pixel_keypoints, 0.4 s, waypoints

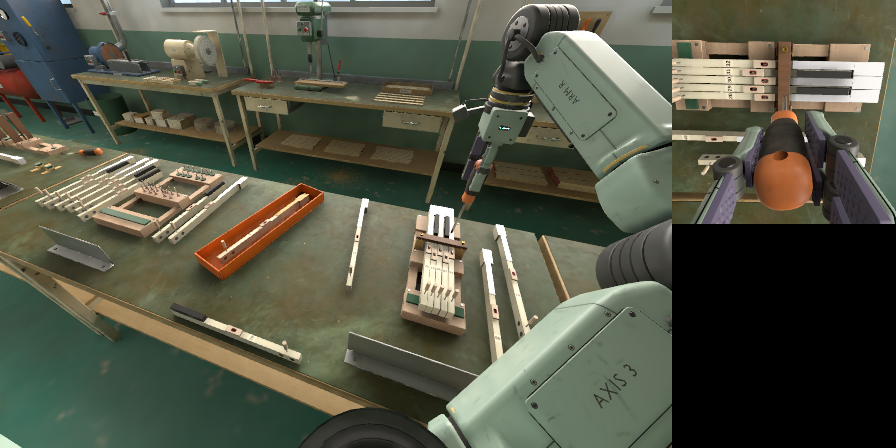R 301 -99 531, 0 76 65, 32 -62 72, 32. Base. Camera 539, 0 -76 -66

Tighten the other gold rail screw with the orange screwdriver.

R673348491656440502639428482 B500500500
